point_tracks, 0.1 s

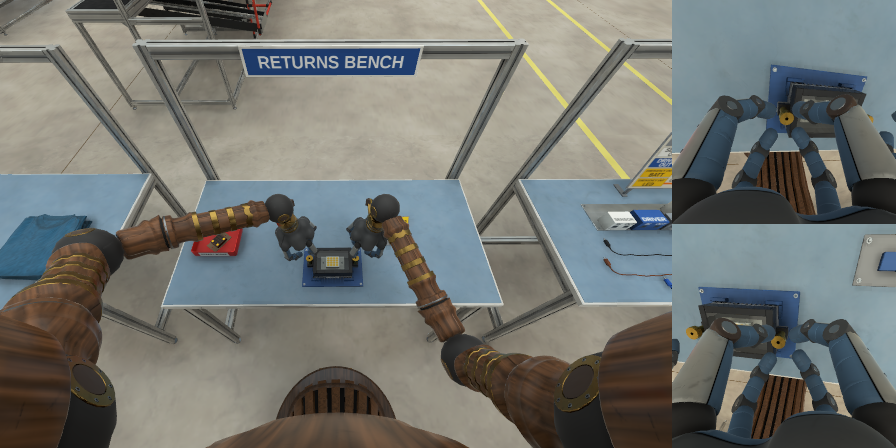R 94 87 1017, -16 46 87, 72 66 -22, 36, tips 0 -30 178, 26 -2 176, 5 26 177, -30 1 179. L -119 88 1016, 15 47 87, 59 -75 30, 37, tips 0 29 178, 28 0 177, -1 -28 178, -28 1 178. Base. Camera 1025, 0 -56 -83
0: (368.8, 232.3, 0.912)
1: (354.7, 241.1, 1.023)
2: (365.9, 251.4, 1.010)
3: (0.000, -0.030, 0.178)
4: (0.026, -0.002, 0.176)
5: (0.005, 0.026, 0.177)
6: (-0.030, 0.001, 0.179)
10: (294.1, 232.5, 0.911)
11: (307.9, 240.7, 1.024)
12: (298.2, 252.6, 1.007)
13: (0.000, 0.029, 0.178)
14: (0.028, 0.000, 0.177)
15: (-0.001, -0.028, 0.178)
16: (-0.028, 0.001, 0.178)
base: (0.000, 0.000, 0.000)

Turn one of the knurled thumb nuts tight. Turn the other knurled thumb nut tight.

0: (375.5, 227.3, 0.901)
1: (358.0, 229.2, 1.020)
2: (376.0, 246.2, 1.007)
3: (0.000, -0.048, 0.178)
4: (0.048, -0.001, 0.178)
5: (0.001, 0.047, 0.178)
6: (-0.048, 0.000, 0.179)
10: (287.0, 227.8, 0.900)
11: (303.4, 228.5, 1.022)
12: (288.4, 248.0, 1.003)
13: (0.000, 0.047, 0.179)
14: (0.048, 0.000, 0.179)
15: (0.000, -0.047, 0.179)
16: (-0.047, 0.000, 0.179)
